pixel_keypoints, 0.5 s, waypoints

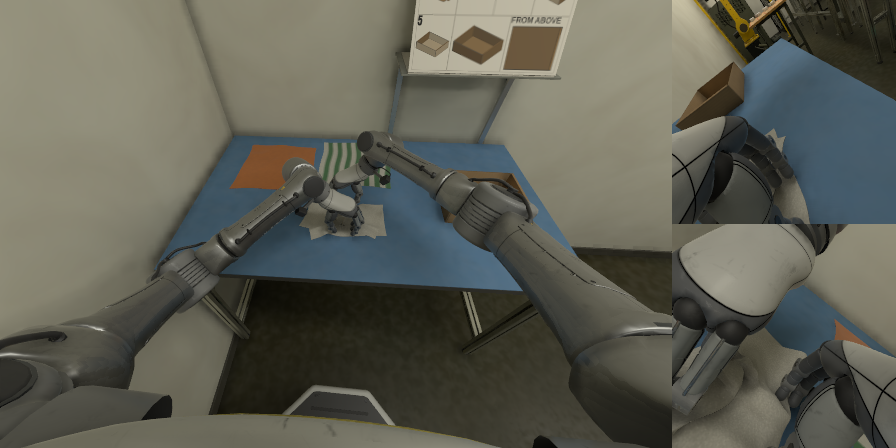R 29 -69 836, -2 65 76, -100 -4 1, 49, tips 13 18 134, 25 82 135, 6 84 135, -11 85 132. L 23 19 764, 3 64 77, -100 1 3, 40, tips 14 -22 134, 25 -79 135, 6 -78 135, -11 -80 131. Base. Head 5 50. Camera 1415, 0 -64 -77

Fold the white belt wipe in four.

R509426504516470503499468504t501506500i500492500m500492500r500491500 L506468505499509504514508504t501496500i500506500m500508500r500508500 B500500500
